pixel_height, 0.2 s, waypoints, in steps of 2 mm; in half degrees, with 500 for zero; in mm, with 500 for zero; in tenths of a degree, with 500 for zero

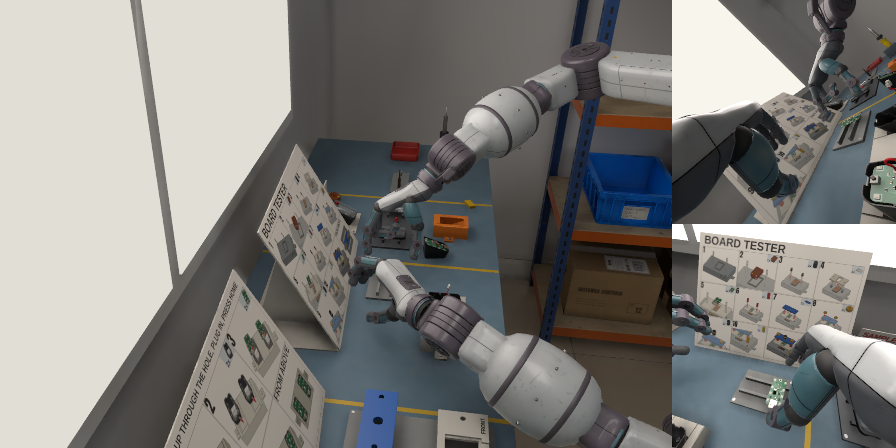R 126 787 1278, -9 91 -41, -98 -1 20, 56, tips 21 5 153, 21 110 154, 8 54 93. L 63 771 1070, -51 70 49, 30 68 -67, 57, tips 21 -19 153, 30 -97 155, 5 -97 154. Base. Camera 1660, 0 49 87, 100 0 0

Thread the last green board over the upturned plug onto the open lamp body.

R390249436500499500526t500482499i501519499m500500500 L367296444499501500501t500500500i500500500m500500501 B500500500
